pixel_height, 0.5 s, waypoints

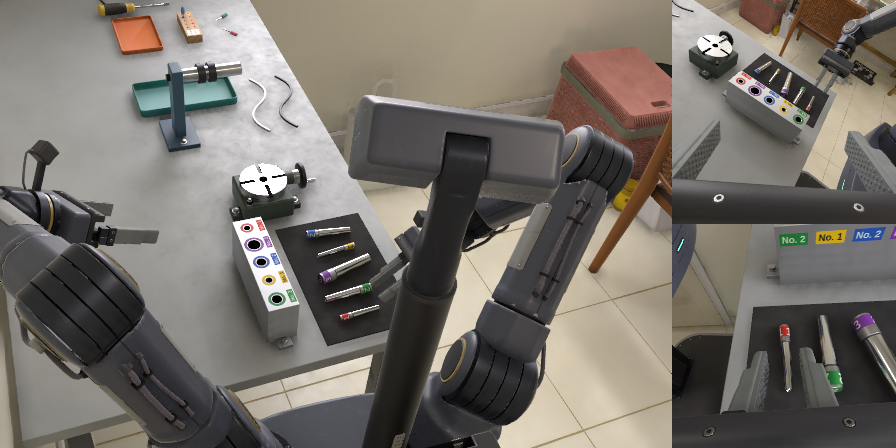R 184 1053 904, -72 61 -33, -41 0 91, 27. L -234 789 774, 68 52 51, 70 -27 -66, 110. Camera 1120, 7 70 71, 100 -9 0

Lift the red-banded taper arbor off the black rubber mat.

R362308019500501500501 L125221332500500500500
